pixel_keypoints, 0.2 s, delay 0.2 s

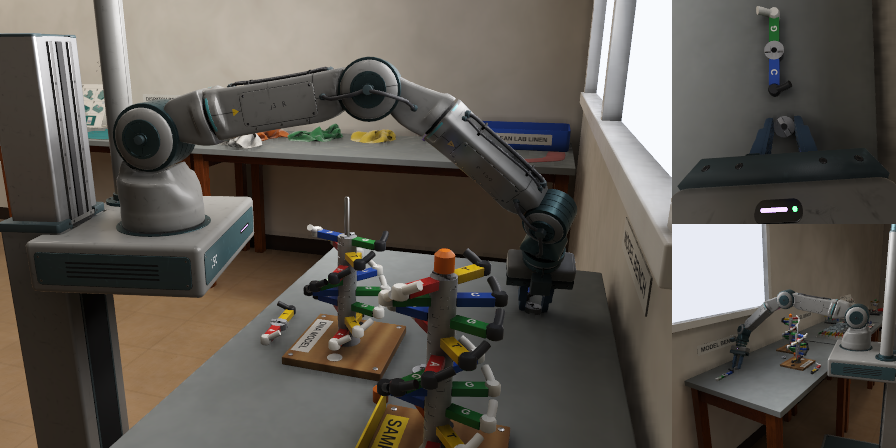R 368 148 1115, 11 72 69, 98 5 -21, 29. Base. Camera 1253, -1 -96 -28

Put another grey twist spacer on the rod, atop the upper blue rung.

R702538494688603492700605497
